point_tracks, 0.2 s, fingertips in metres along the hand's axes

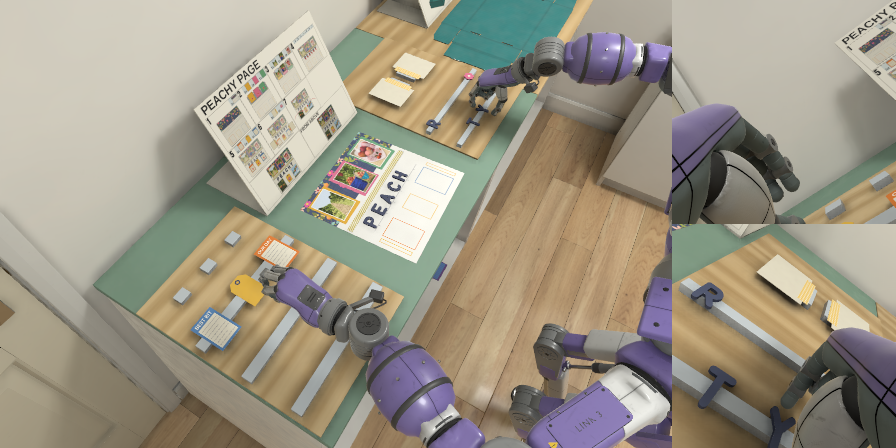R 409 -322 1341, 0 57 82, -85 -44 30, 29, tips 15 17 124, 15 77 125, 6 44 74, -10 40 66. L -116 121 943, -60 10 79, 60 71 37, 20, tips 15 -30 125, 24 -65 125, 6 -65 125, -10 -40 66. Base. Camera 947, 0 -57 -82
0: (495.0, 70.3, 1.242)
1: (491.4, 109.5, 1.333)
2: (474.9, 103.0, 1.348)
3 thumb: (0.015, 0.017, 0.124)
4 index: (0.015, 0.077, 0.125)
5 middle: (0.006, 0.044, 0.074)
6 ring: (-0.010, 0.040, 0.066)
10: (309.8, 285.8, 0.848)
11: (281.6, 292.2, 0.950)
12: (268.2, 278.6, 0.935)
13 thumb: (0.015, -0.030, 0.125)
14 index: (0.024, -0.065, 0.125)
15 middle: (0.006, -0.065, 0.125)
16 ring: (-0.010, -0.040, 0.066)
base: (0.000, 0.000, 0.000)

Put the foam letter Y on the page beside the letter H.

0: (494.9, 70.8, 1.244)
1: (491.5, 110.0, 1.335)
2: (474.8, 103.5, 1.350)
6 ring: (-0.010, 0.040, 0.065)
10: (309.8, 285.8, 0.848)
11: (281.6, 292.3, 0.950)
12: (268.2, 278.6, 0.935)
13 thumb: (0.015, -0.029, 0.125)
